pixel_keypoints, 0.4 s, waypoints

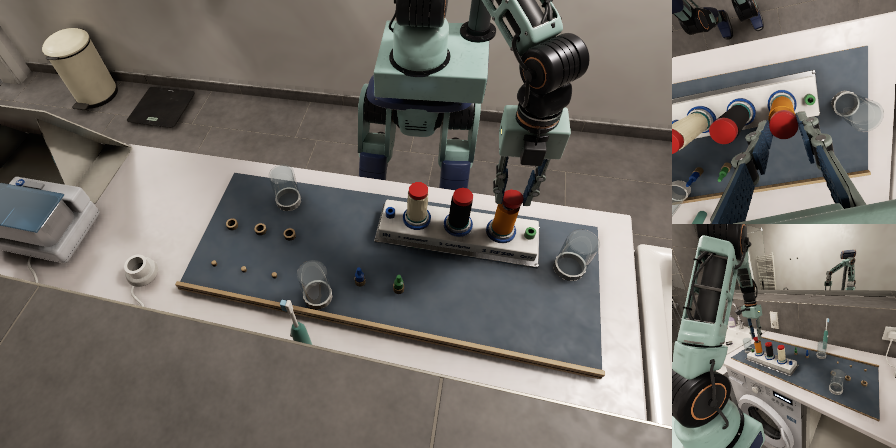R 327 -57 907, 10 58 81, 98 9 -19, 36. Base. Camera 914, -9 -58 -81

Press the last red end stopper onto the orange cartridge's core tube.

R687385504660452503687456505 B500500500
